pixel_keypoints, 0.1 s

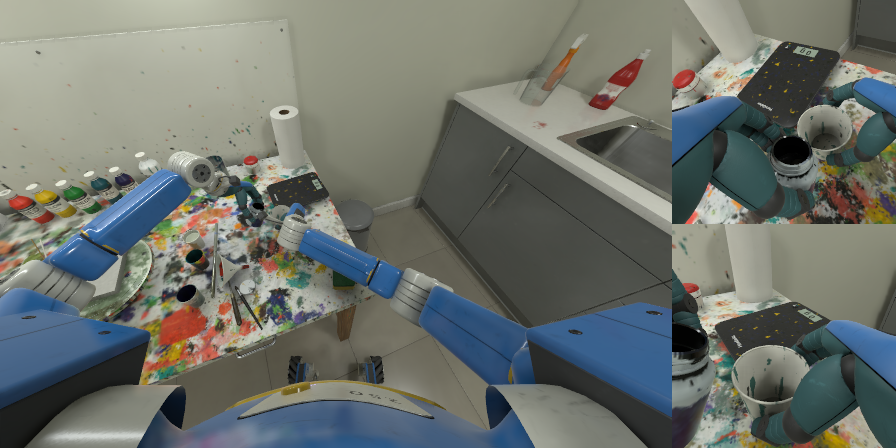R -177 -15 767, -57 23 79, 47 -70 54, 55, tips 15 12 125, 21 83 125, 4 81 125. L -248 -35 697, 29 79 54, -9 59 -80, 46, tips 15 -14 125, 21 -75 125, 4 -76 126. Base. Head 0 52. Camera 651, 0 -61 -79

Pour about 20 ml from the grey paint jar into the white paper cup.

R463477500442501504453483496t500501500i500500500m500499500 L410425511421486512426474498t501489499i499506500m500504499 E500500
